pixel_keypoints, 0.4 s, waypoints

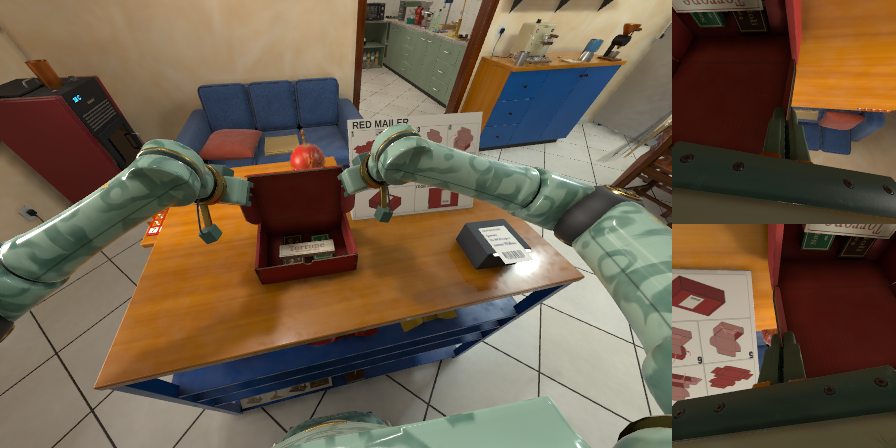R 37 -88 550, -31 9 95, -89 34 -32, 3. L -212 -59 521, 9 5 99, -99 -10 10, 2. Base. Head -9 47. Camera 532, 0 -68 -73

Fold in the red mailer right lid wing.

R516433487512449495505449506 L401450509412465502418463510 B500500500
